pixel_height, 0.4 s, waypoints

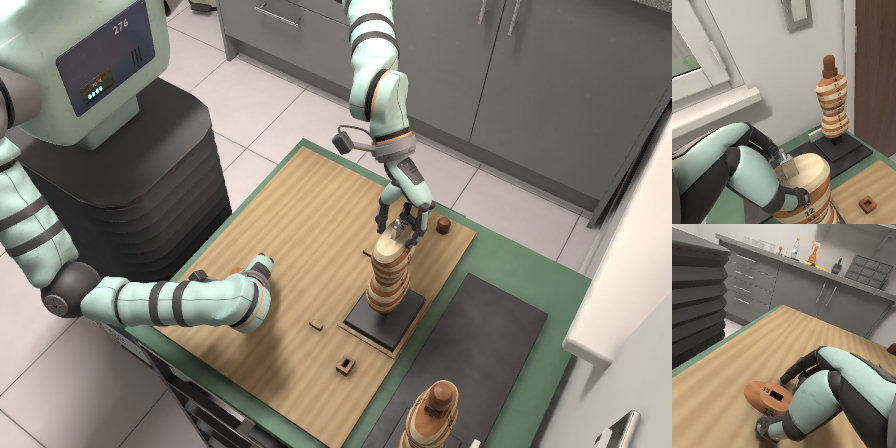R -168 959 552, -37 89 26, 57 0 82, 31, tips 13 9 104, 13 69 105, 6 37 62. L 86 724 487, -25 89 -38, -82 1 57, 21, tips 12 -15 105, 12 -60 105, 6 -38 53. Base. Camera 983, 0 82 57, 100 1 0

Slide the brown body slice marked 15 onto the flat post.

R247277024500500500499t500500501i500497500m500501499 L396236256500500500485t500494499i501506499m500500500 B500500500
